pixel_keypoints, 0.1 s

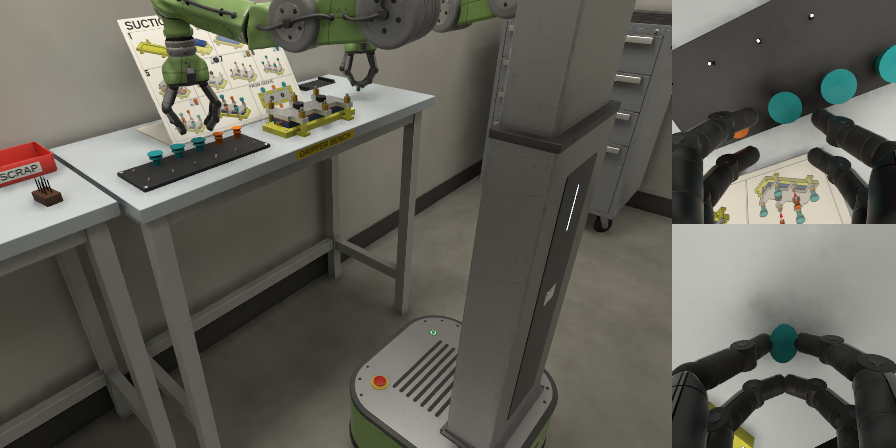R 70 -416 1395, 2 86 51, 99 -11 14, 15, tips 18 -15 144, 18 16 144, -18 5 141, -18 -5 141. L -313 -221 1044, 2 86 51, -92 21 -32, 42, tips 18 29 147, 18 -29 146, -18 -29 147, -18 29 147. Base. Camera 1258, -2 -86 -51

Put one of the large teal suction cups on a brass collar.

R523207481519273483525273481t500520491i500470486m500482490r500518490 L349267500347353501372347499t500500500i500500500m500500500r500500500 B500500500
